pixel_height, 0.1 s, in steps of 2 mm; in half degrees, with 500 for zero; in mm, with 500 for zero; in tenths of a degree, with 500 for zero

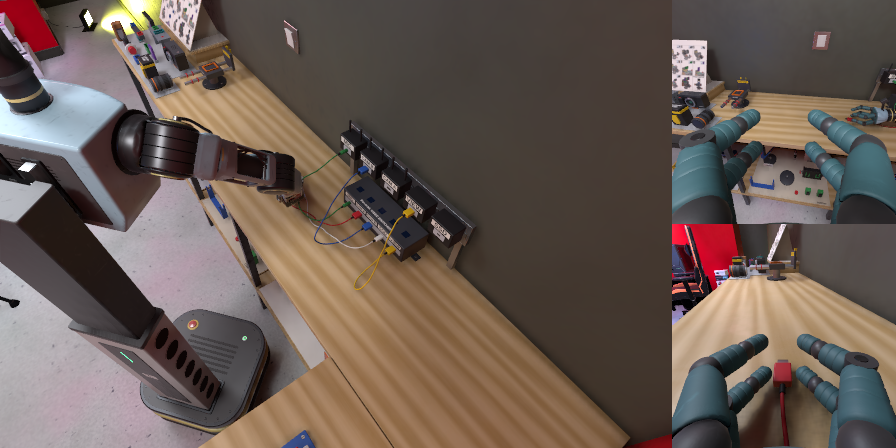R -241 964 1036, -43 20 88, 90 0 43, 26, tips 19 -22 130, 19 20 130, -19 20 129, -19 -21 130. L -799 684 1012, 71 21 67, 68 0 -73, 44, tips 19 30 131, 19 -30 131, -19 -30 131, -19 30 131. Base. Camera 1852, 0 79 62, 100 0 0

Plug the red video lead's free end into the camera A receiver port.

R269164438500500500495t500497501i500505501m500505501r500495501 L070099584t500500500i500500500m500500500r500500500 B500500500
